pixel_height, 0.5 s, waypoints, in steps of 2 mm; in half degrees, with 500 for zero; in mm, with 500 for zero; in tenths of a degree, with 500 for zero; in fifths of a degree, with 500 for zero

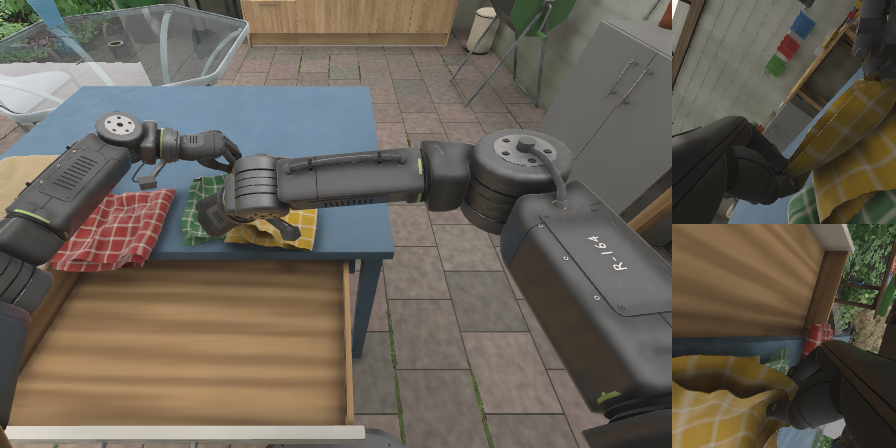R -192 407 361, -14 62 77, -85 33 -42, 0, tips 13 32 105, 19 42 105, 4 40 106, -11 38 102, -24 40 92. L -209 406 491, 45 86 26, -86 49 -12, 0, tips 12 -34 105, 16 -42 105, 2 -38 105, -11 -39 103, -24 -40 92. Base. Head 0 50. Camera 1270, 0 77 64, 100 0 0

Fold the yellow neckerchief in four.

R231219425t501519493i498491496m500493496r500500500l500500500 L237172427t503483493i500510496m501504498r500499500l500500500 B500500500 E499500
